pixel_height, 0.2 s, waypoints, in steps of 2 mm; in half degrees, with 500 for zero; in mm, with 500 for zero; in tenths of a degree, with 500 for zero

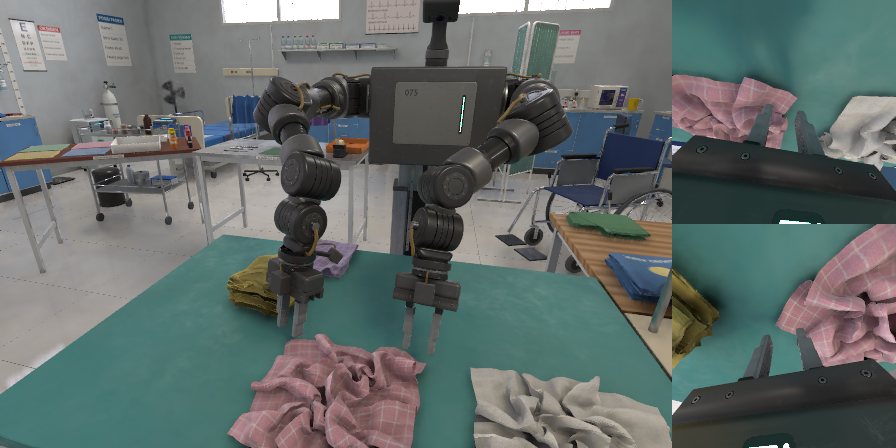R -89 445 593, -12 98 -12, 72 0 -69, 34. L 148 450 542, -16 91 -39, 92 0 -38, 32. Base. Camera 1277, 0 37 93, 100 0 0

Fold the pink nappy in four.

R289328412 L418347410 B500500500
